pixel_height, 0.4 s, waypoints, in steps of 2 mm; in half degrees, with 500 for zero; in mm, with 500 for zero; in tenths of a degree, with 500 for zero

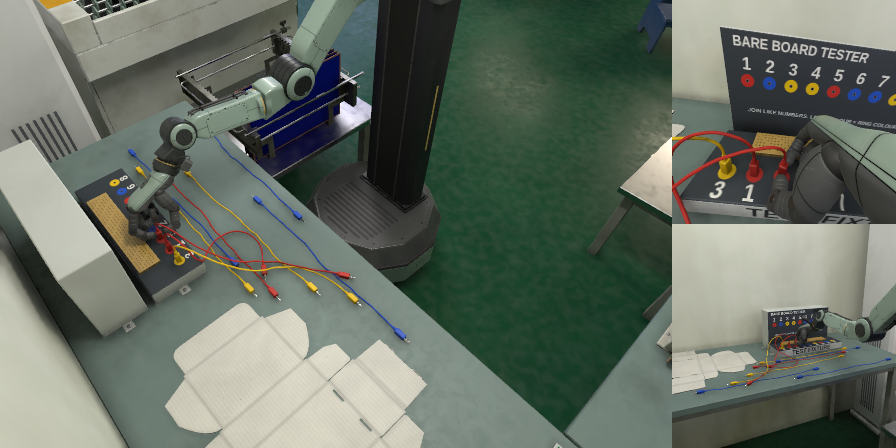R -441 953 734, 19 88 -43, -89 -3 -46, 8, tips 25 37 129, 24 73 129, 8 54 76, -14 52 67. Base. Camera 1761, 0 78 63, 100 0 0

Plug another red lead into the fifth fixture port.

R157232414481500491499t497501500i500501501m500499509r500496510
